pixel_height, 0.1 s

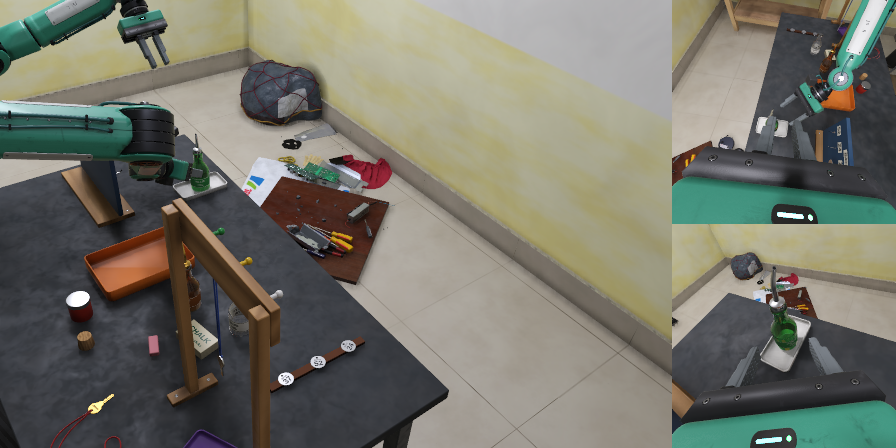R -343 975 1427, 27 59 76, 94 0 -33, 72. L -406 720 1535, 47 70 -53, -79 6 -62, 24. Base. Camera 1081, 4 62 78, 100 -6 0

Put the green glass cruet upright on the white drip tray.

R181167121500500500500 L158060362 B500500500
